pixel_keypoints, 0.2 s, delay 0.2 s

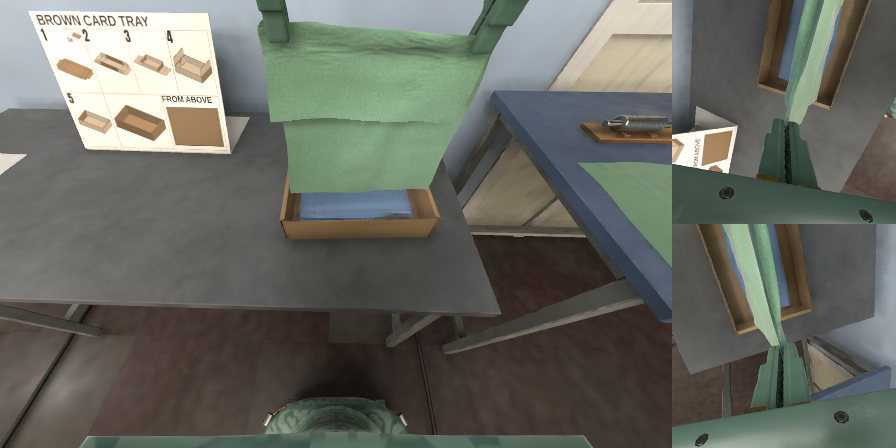R 151 -192 227, -2 27 96, -2 -96 27, 3. L -57 -195 217, -1 28 96, 1 96 -28, 2. Base. Head 0 54. Camera 399, 0 -58 -81

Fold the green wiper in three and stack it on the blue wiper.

R764072640638263575634244568 L395062654445247579445228571 B500500500
